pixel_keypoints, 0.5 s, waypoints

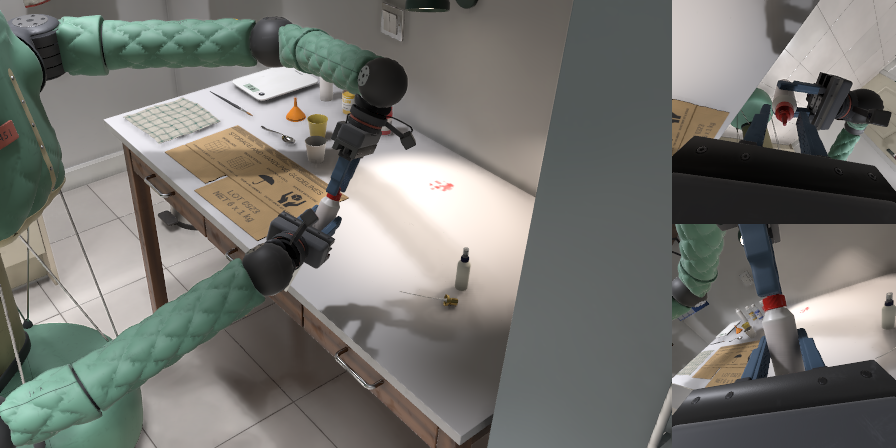R -20 -12 1435, 46 -43 78, 85 46 -25, 37. L 3 -70 1411, -38 87 31, -35 17 -92, 38. Camera 1014, 1 -81 -58

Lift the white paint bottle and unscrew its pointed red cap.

R457531500477480499500498500 L524364502
